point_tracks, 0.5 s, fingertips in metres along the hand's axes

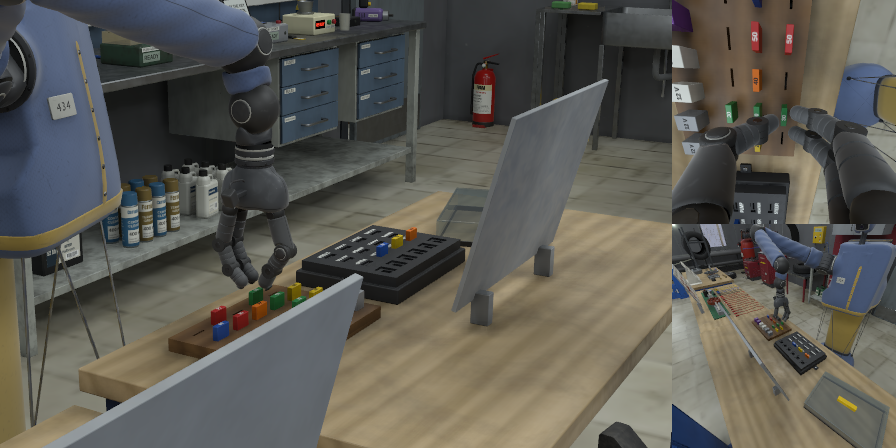R -125 79 1753, -1 96 28, -87 -15 48, 13, tips 0 -18 177, 15 17 178, -15 17 178. Base. Camera 624, 1 -96 -27
0: (254.1, 199.2, 1.720)
1: (263.7, 275.0, 1.746)
2: (246.3, 271.6, 1.761)
3 thumb: (0.000, -0.018, 0.177)
4 index: (0.015, 0.017, 0.178)
5 middle: (-0.015, 0.017, 0.178)
base: (0.000, 0.000, 0.000)

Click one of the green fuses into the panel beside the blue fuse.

0: (253.9, 210.8, 1.724)
1: (263.1, 286.4, 1.749)
2: (245.7, 282.8, 1.765)
4 index: (0.015, 0.016, 0.178)
base: (0.000, 0.000, -0.001)
